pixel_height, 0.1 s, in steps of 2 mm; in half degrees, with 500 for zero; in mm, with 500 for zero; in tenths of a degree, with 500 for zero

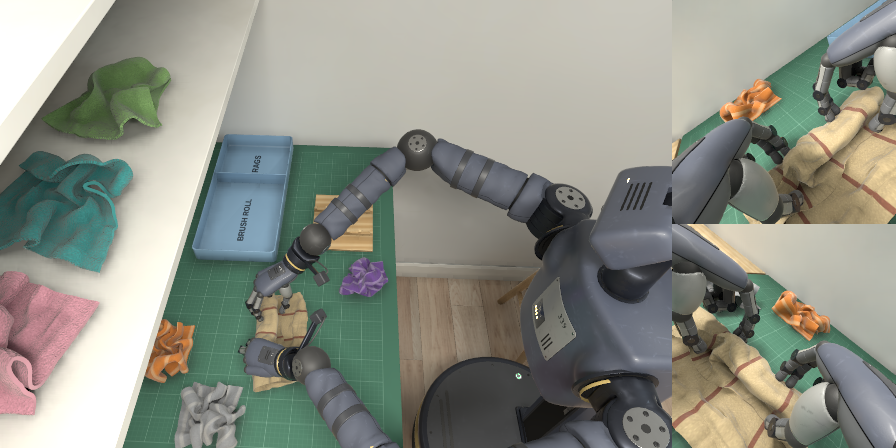R -157 1034 563, -10 97 -24, -93 -18 -33, 40, tips 15 19 124, 24 75 125, 6 75 125, -10 41 66, -21 40 60. L -159 1036 449, -10 96 25, 94 17 -28, 40, tips 15 -20 124, 24 -75 125, 6 -74 125, -10 -40 66, -22 -39 60. Base. Camera 1840, 0 78 63, 100 0 0

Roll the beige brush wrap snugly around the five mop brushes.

R271311403500500500499t500500500i500499500m500500500l499500499 L266355402500500500499t500500500i500500500m500500500r500500500l500500500 B500500500
